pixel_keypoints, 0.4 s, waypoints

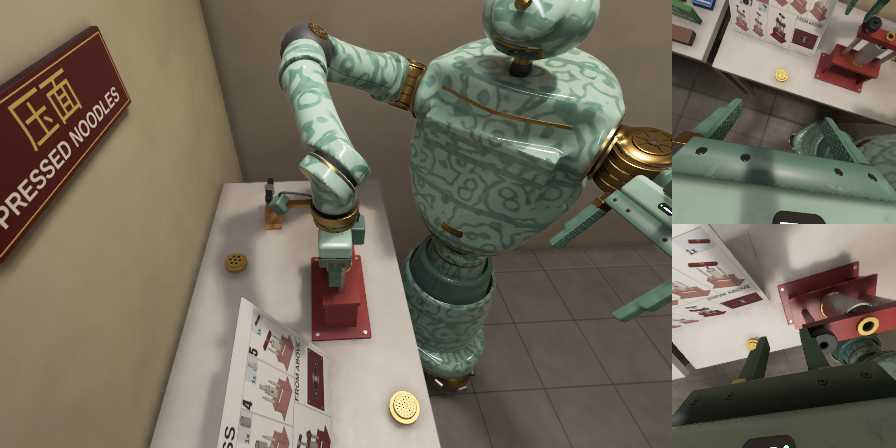R -2 76 584, 0 70 71, -1 -71 70, 43. L 332 64 439, -52 68 51, -16 -67 73, 110. Base. Camera 734, 0 -70 -71

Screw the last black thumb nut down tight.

R491468548490563540494521542 L846472502719517502790633502 B500500499
